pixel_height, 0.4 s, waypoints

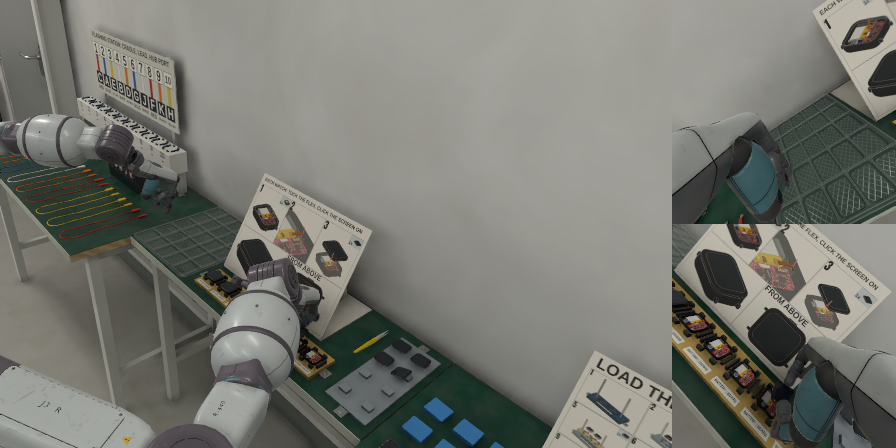R -23 822 935, 6 100 -2, 53 -1 85, 13, tips 25 34 133, 26 80 135, 8 54 84. L -466 752 1380, 0 100 0, -71 0 -71, 0, tips 30 -54 100, 26 -60 154, 8 -54 93. Base. Camera 868, 4 49 87, 100 -8 0

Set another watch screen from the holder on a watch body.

R255300045500521504487t501503498i500496499m500500500 L164207117500500500500t500500500i501500500m500500500 B500500500
